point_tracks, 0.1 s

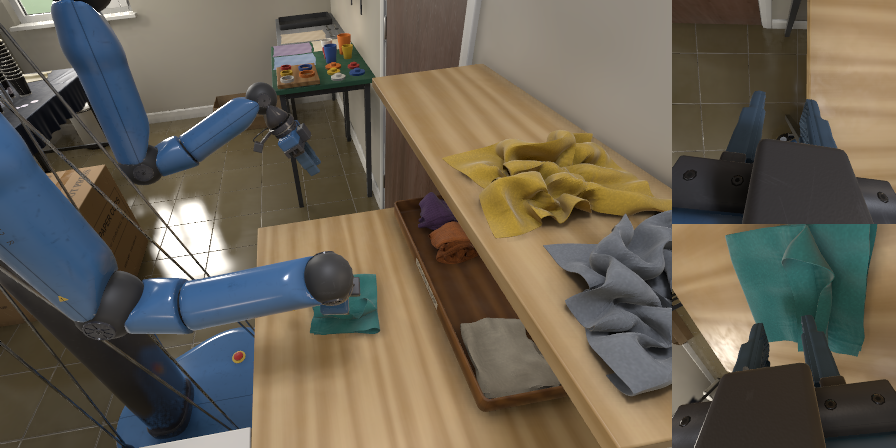R 5 143 758, 7 28 96, 2 96 -28, 34. L -61 -160 1009, 54 65 54, -3 65 -76, 36. Base. Camera 668, -8 -76 -65
0: (332.8, 285.1, 0.643)
1: (336.9, 279.1, 0.765)
2: (337.6, 305.3, 0.750)
10: (286.4, 130.9, 0.945)
11: (312.1, 170.4, 0.988)
12: (313.7, 159.7, 1.030)
base: (0.000, 0.000, 0.000)

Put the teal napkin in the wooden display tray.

0: (333.6, 269.1, 0.656)
1: (338.2, 273.3, 0.776)
2: (338.6, 298.6, 0.754)
10: (286.5, 130.9, 0.945)
11: (312.2, 170.5, 0.988)
12: (313.7, 159.7, 1.030)
